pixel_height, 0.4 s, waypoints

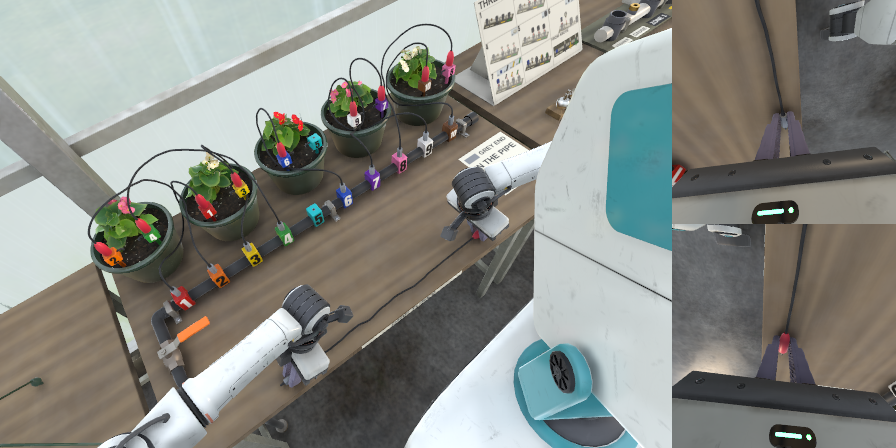R 263 798 484, 28 94 20, -58 0 82, 17. L -185 798 162, -28 94 -20, 57 0 -82, 13. Base. Camera 813, -10 83 55, 99 12 0

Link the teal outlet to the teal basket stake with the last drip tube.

R474217059497506516483 L288362060512495490487 B500500500
